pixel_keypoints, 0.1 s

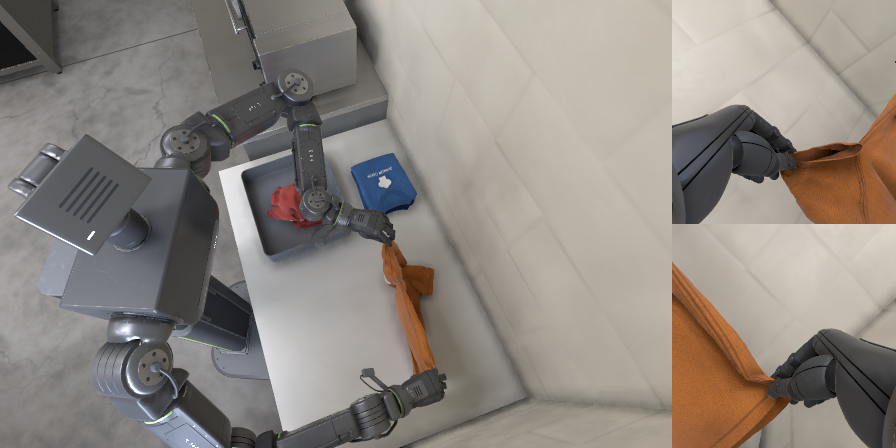R 232 357 878, 53 15 84, 76 -53 -38, 0, tips 14 33 106, 18 44 106, 3 42 106, -11 38 103, -23 39 92. L 125 43 918, 61 46 64, -73 3 68, 0, tips 12 -38 104, 19 -46 106, 3 -44 105, -10 -39 102, -23 -40 92. Base. Camera 1208, -5 -40 -92

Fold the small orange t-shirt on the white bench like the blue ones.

R568746528580733528587728530t508552461i495468480m502484490r500501500l500500500 L513503525534536527541537528t509455463i496529483m502515491r500499500l500500500 B500500500
